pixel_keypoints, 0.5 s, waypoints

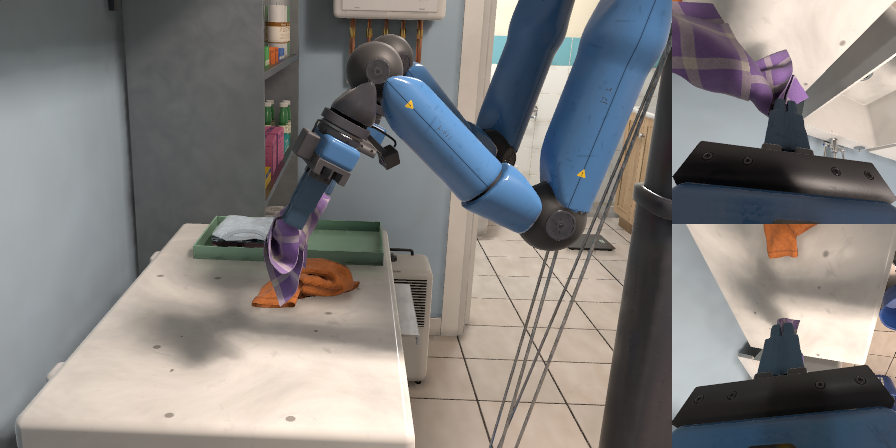R -15 -64 1110, -45 88 15, 90 44 6, 3. L -56 -10 938, -48 86 18, 24 32 -92, 2. Base. Camera 502, 2 -96 -29

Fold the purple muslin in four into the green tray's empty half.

R526341501488437500497444502 L492372507456493506446480505 B500500500
